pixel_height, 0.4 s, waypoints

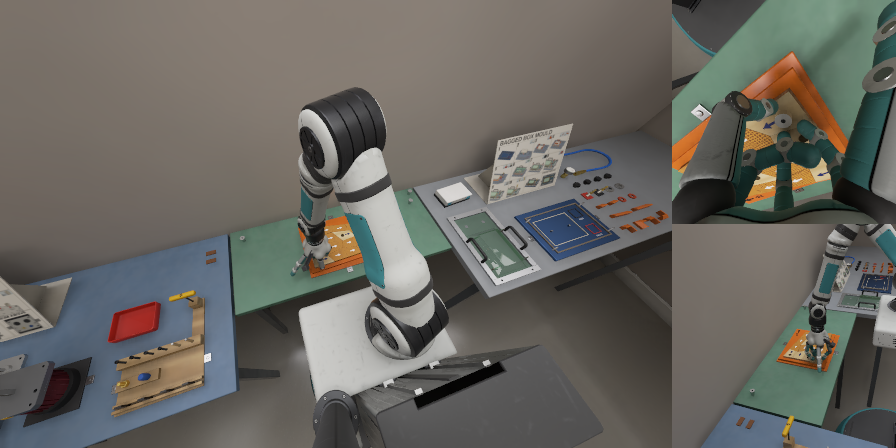R -66 825 385, 3 100 -3, -30 4 95, 33, tips 0 -24 147, 112 -37 129, 15 20 147, -14 20 146, 20 7 93. Base. Camera 867, 0 83 56, 100 0 0

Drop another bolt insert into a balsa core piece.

R319255057500500500501i499501500m500501499r499501500l500500500
